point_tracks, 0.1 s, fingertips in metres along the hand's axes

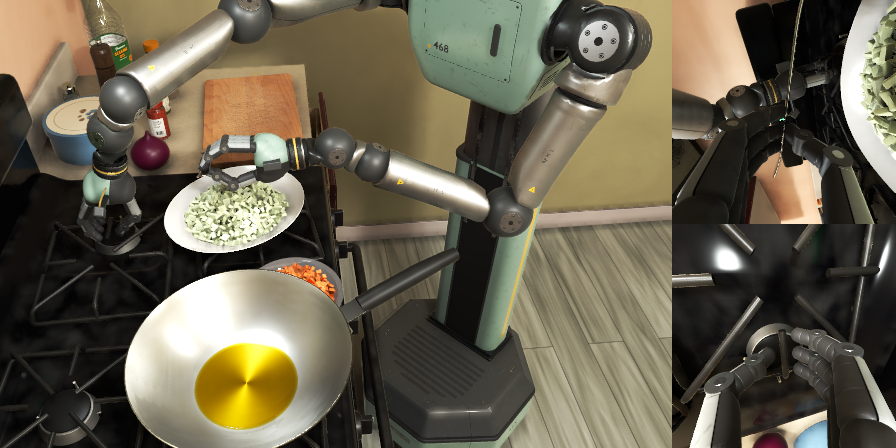R -447 7 1195, -25 72 65, -96 -9 -27, 19, tips 0 -20 145, 23 17 146, 0 17 146, -23 18 146. L -233 -106 1111, -99 15 -6, 11 90 42, 0, tips 0 8 144, 23 -6 146, 0 -6 146, -23 -7 146. Camera 840, -1 -75 -66
0: (109.0, 180.0, 1.117)
1: (118.9, 227.4, 1.200)
2: (97.8, 225.5, 1.190)
3 thumb: (0.000, -0.020, 0.145)
4 index: (0.023, 0.017, 0.146)
5 middle: (0.000, 0.017, 0.146)
6 ring: (-0.023, 0.018, 0.146)
10: (273.1, 156.0, 1.118)
11: (209.2, 170.4, 1.116)
12: (207.0, 160.1, 1.107)
13 thumb: (0.000, 0.008, 0.144)
14 index: (0.023, -0.006, 0.146)
15 middle: (0.000, -0.006, 0.146)
16 ring: (-0.023, -0.007, 0.146)

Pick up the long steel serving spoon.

0: (108.9, 180.8, 1.118)
1: (118.8, 228.1, 1.201)
2: (97.5, 226.2, 1.191)
5 middle: (0.000, 0.018, 0.146)
10: (273.0, 155.7, 1.118)
11: (209.1, 170.0, 1.115)
12: (207.0, 159.7, 1.107)
13 thumb: (0.000, -0.018, 0.128)
14 index: (0.023, 0.006, 0.141)
15 middle: (0.000, 0.007, 0.140)
16 ring: (-0.023, 0.011, 0.136)
